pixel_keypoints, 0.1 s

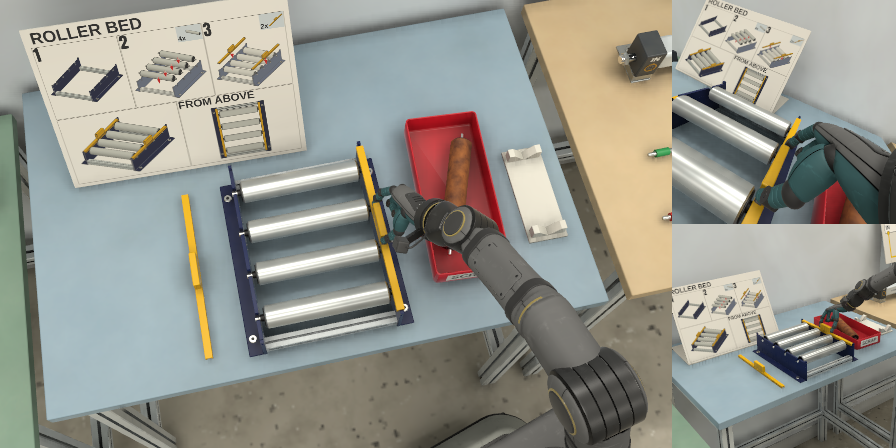R 76 -6 1294, -43 42 80, -19 -91 37, 36, tips 15 7 105, 15 73 105, 5 38 53. Camera 1284, 1 -38 -93

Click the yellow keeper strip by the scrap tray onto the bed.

R581445500548512502541478498t500528495i499472495m500500501
